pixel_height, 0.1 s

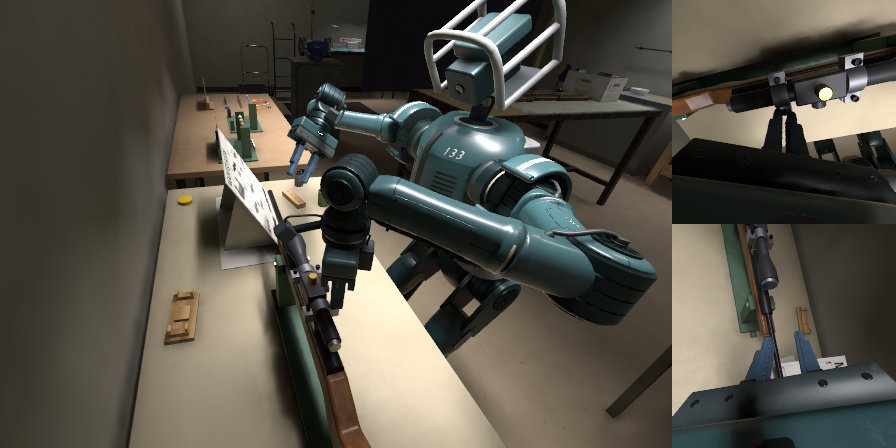R -67 333 708, -31 69 -66, -77 -59 -25, 30. L 29 393 379, -1 100 0, 11 0 99, 6. Base. Camera 629, 4 55 83, 100 -7 0

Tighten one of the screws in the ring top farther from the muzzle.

R297173297 L336297236499525499515 B500500500
